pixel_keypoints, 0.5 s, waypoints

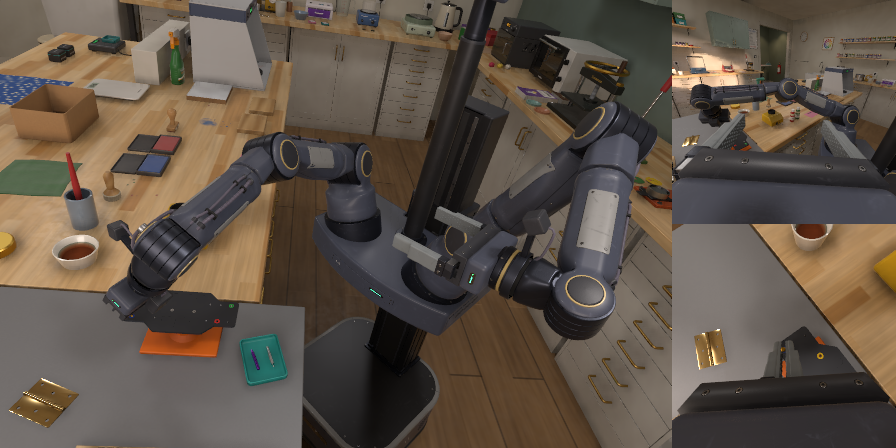R -366 147 755, -56 50 66, 47 -47 75, 5. L 133 6 640, -74 -42 52, 66 -34 67, 110. Camera 702, 14 -80 -59

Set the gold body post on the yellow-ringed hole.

R325552553294626504296614499 L661561500607484500562528500
